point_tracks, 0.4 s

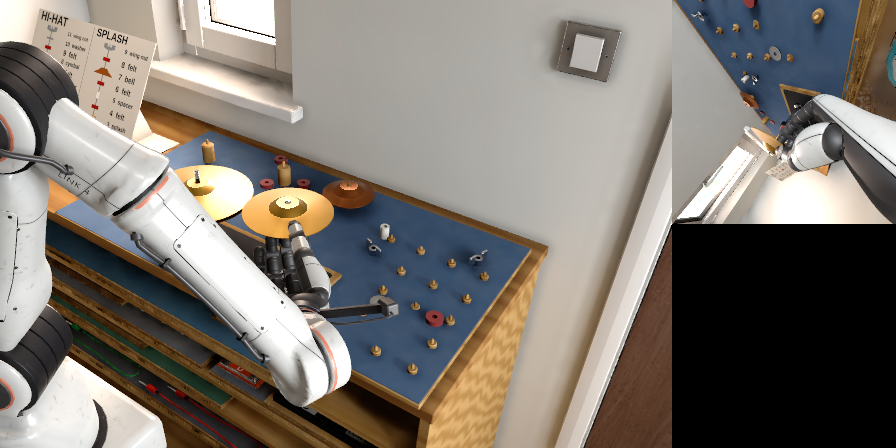R -63 14 990, -20 -83 52, 0 53 85, 0, tips 22 64 175, 29 83 177, 5 81 177, -18 80 172, -39 81 155. Base. Camera 752, 2 -82 -58
0: (308.2, 300.8, 0.928)
1: (294.1, 228.8, 0.982)
2: (294.8, 235.4, 0.999)
3: (0.022, 0.064, 0.175)
4: (0.029, 0.083, 0.177)
5: (0.005, 0.081, 0.177)
6: (-0.018, 0.080, 0.172)
7: (-0.039, 0.081, 0.155)
base: (0.000, 0.000, 0.000)

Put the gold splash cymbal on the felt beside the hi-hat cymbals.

0: (307.9, 303.5, 0.931)
1: (294.0, 231.4, 0.984)
2: (294.6, 238.0, 1.001)
3: (0.022, 0.084, 0.166)
4: (0.029, 0.070, 0.172)
5: (0.006, 0.076, 0.174)
6: (-0.018, 0.079, 0.173)
